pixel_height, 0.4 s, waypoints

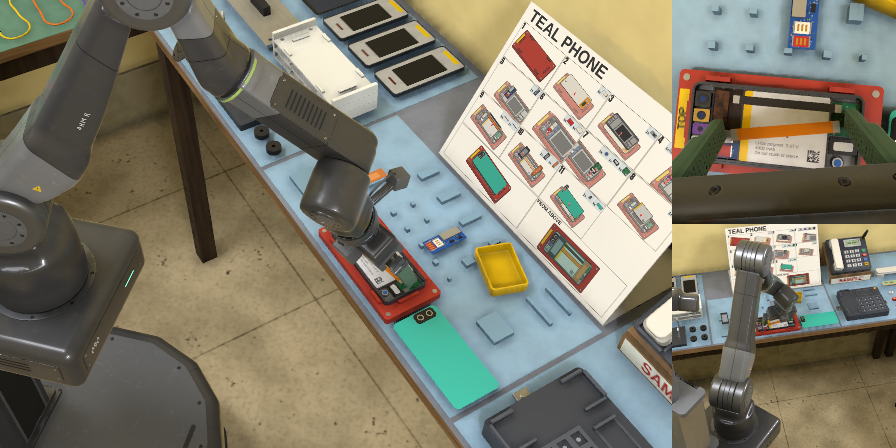R 72 1054 839, 33 90 27, 65 -1 -76, 110. Base. Camera 1087, 0 76 65, 100 0 0

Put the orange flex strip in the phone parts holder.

R381255032500500500497 B500500500
